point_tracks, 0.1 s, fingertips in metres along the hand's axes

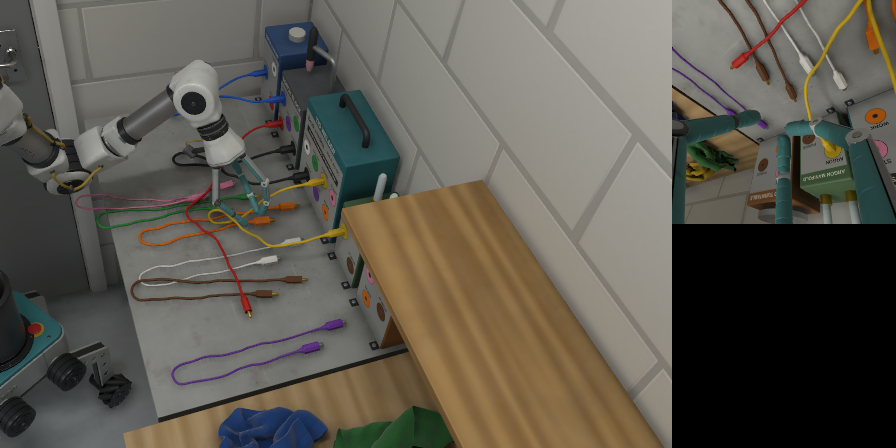R -168 -26 1551, 34 76 56, 69 -61 40, 22, tips 0 -35 199, 7 4 199, -8 4 199. Base. Camera 1372, 13 -65 -75
0: (232.4, 165.5, 1.483)
1: (248.5, 216.6, 1.542)
2: (263.0, 204.7, 1.559)
3 thumb: (0.000, -0.035, 0.199)
4 index: (0.007, 0.004, 0.199)
5 middle: (-0.008, 0.004, 0.199)
base: (0.000, 0.000, 0.000)

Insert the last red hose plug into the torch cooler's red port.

0: (236.7, 195.9, 1.507)
1: (246.5, 249.2, 1.553)
2: (263.0, 239.8, 1.570)
3 thumb: (0.000, -0.035, 0.200)
5 middle: (-0.008, 0.004, 0.200)
